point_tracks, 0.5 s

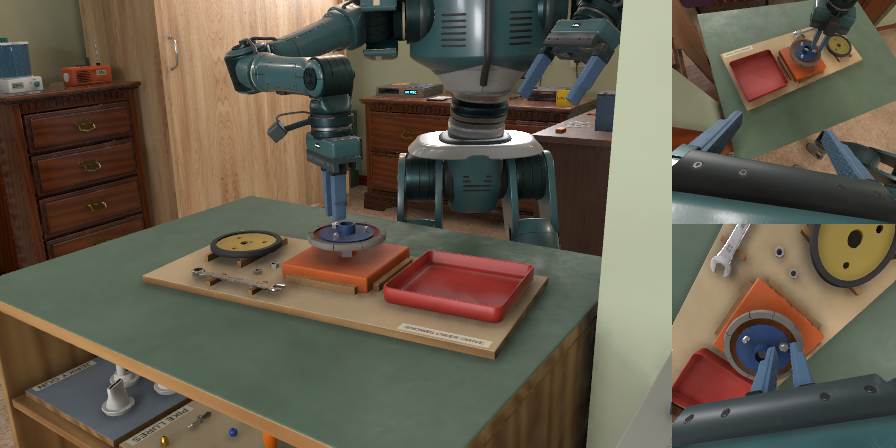R -1 -22 1062, 5 96 29, -40 -25 88, 18. L 337 -208 1052, -53 85 3, -36 -25 90, 110. Base. Camera 396, -4 -95 -30
0: (330.7, 134.2, 1.027)
1: (339.3, 211.9, 1.045)
2: (329.8, 206.4, 1.079)
10: (589.3, 26.1, 1.049)
11: (523.2, 88.4, 1.111)
12: (576.5, 94.6, 0.994)
base: (0.000, 0.000, 0.000)

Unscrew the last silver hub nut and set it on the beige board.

0: (330.8, 141.8, 1.030)
1: (328.9, 219.5, 1.049)
2: (340.1, 213.0, 1.081)
10: (589.3, 26.1, 1.049)
11: (523.2, 88.4, 1.111)
12: (576.6, 94.6, 0.994)
